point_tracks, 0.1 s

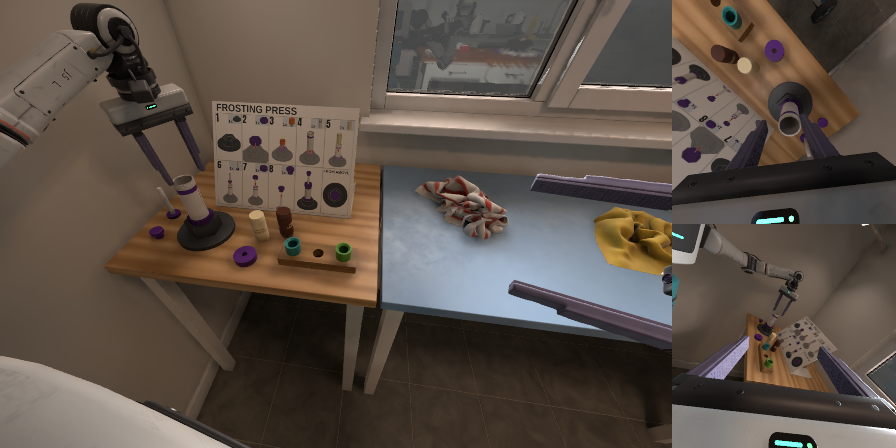R 229 11 289, -85 -24 48, 41 -86 29, 128. L -345 -119 572, 1 68 74, -70 53 -48, 62. Base. Camera 498, 0 -73 -68
0: (693.6, 266.2, 0.232)
1: (522.0, 293.3, 0.267)
2: (545.1, 180.1, 0.311)
10: (154.7, 118.9, 0.483)
11: (164.8, 178.7, 0.552)
12: (200.3, 163.1, 0.591)
base: (0.000, 0.000, 0.000)

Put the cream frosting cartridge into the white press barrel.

0: (694.1, 266.3, 0.232)
1: (522.0, 293.5, 0.267)
2: (545.2, 180.0, 0.310)
10: (160.4, 121.1, 0.461)
11: (178.9, 182.5, 0.538)
12: (204.5, 158.7, 0.580)
